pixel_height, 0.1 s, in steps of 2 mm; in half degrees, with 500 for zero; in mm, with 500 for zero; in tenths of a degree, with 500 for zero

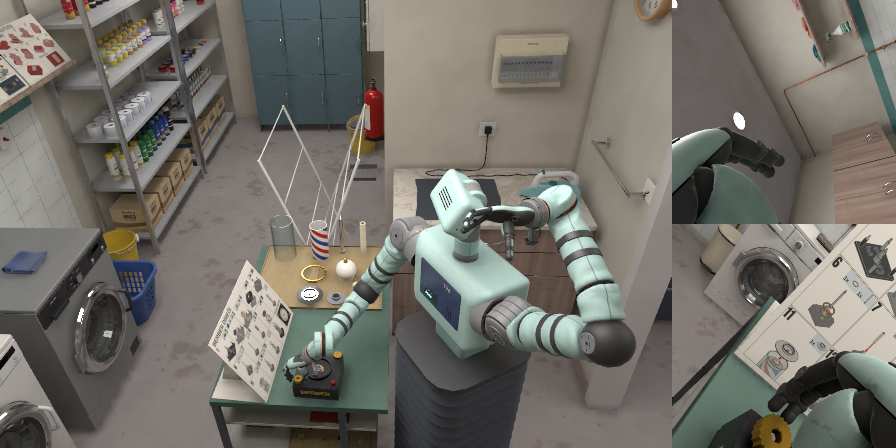R -205 1400 1135, -1 100 1, -96 -1 28, 31, tips 13 17 104, 20 61 106, 6 62 105. L 259 629 821, -51 21 -84, 81 44 -38, 81, tips 13 10 103, 18 -89 104, 3 -90 105. Base. Camera 2340, -3 57 82, 100 6 0

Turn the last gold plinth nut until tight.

R297378470499447499499t500500500m500500500 L486241856500500500500t500500500i500500500 B500500500
